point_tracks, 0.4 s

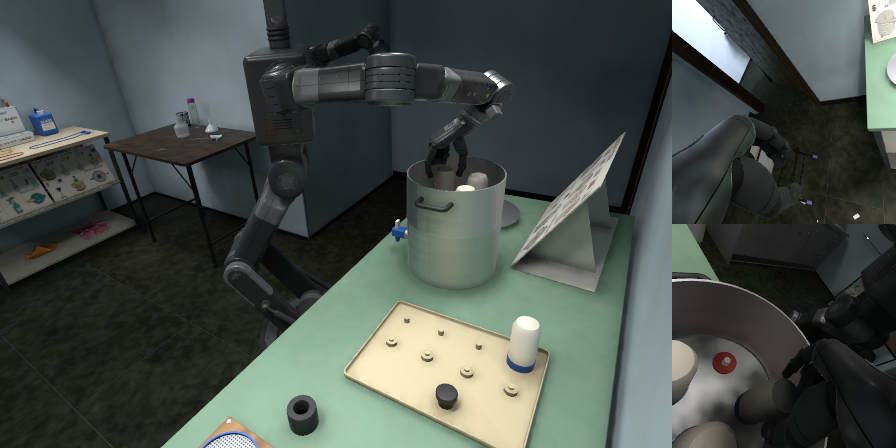R 279 -132 1025, 9 87 49, -99 3 12, 37, tips 15 11 124, 15 82 125, 7 43 74, -10 41 65, -22 39 59. L 242 -517 1536, 8 88 48, -100 8 2, 26, tips 15 -26 124, 24 -67 125, 6 -67 125, -10 -41 66, -21 -39 60. Base. Camera 641, -8 -87 -48
0: (445.8, 125.6, 0.966)
1: (455.0, 171.1, 1.022)
2: (432.2, 172.2, 1.029)
3: (0.015, 0.011, 0.124)
4: (0.015, 0.082, 0.125)
5: (0.007, 0.043, 0.074)
6: (-0.010, 0.041, 0.065)
7: (-0.022, 0.039, 0.059)
10: (397.6, 55.3, 1.479)
11: (391.9, 89.4, 1.537)
12: (403.8, 88.3, 1.536)
13: (0.015, -0.026, 0.124)
14: (0.024, -0.067, 0.125)
15: (0.006, -0.067, 0.125)
16: (-0.010, -0.041, 0.066)
17: (-0.021, -0.039, 0.060)
base: (0.000, 0.000, 0.000)

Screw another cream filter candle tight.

0: (445.7, 125.3, 0.967)
1: (452.0, 170.4, 1.026)
2: (434.9, 172.7, 1.023)
3: (0.015, 0.017, 0.124)
4: (0.015, 0.073, 0.125)
7: (-0.021, 0.039, 0.059)
10: (397.5, 55.3, 1.479)
11: (391.8, 89.3, 1.537)
12: (403.7, 88.3, 1.536)
14: (0.024, -0.068, 0.125)
17: (-0.021, -0.039, 0.059)
